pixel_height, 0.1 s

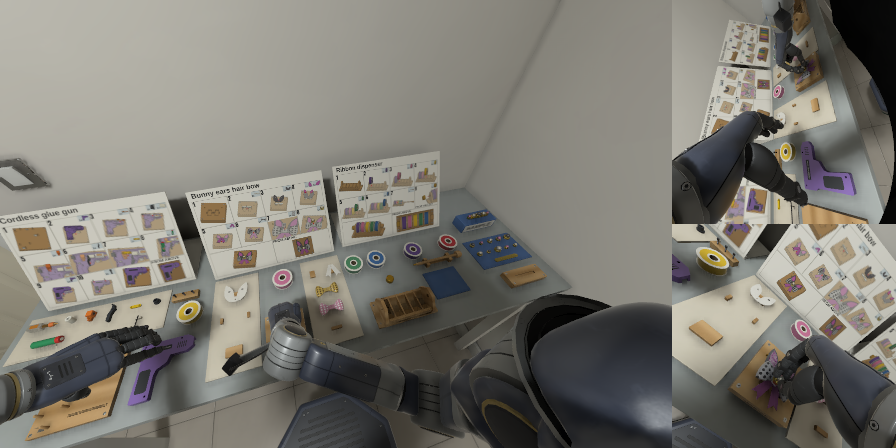R -138 634 205, 0 100 0, -38 0 93, 0, tips 9 40 123, 24 52 125, 5 58 126, -10 41 57, -21 40 52. L -413 509 96, -23 95 21, -75 -4 -66, 96, tips 15 12 123, 21 -106 124, 4 -106 125, -13 -107 122, -28 -104 102. Base. Camera 688, 0 73 69, 100 0 0

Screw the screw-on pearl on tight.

R284330053501552499500t508518493i497492496m500489495r500500500l500500499 L122368179t500500500 B500500500
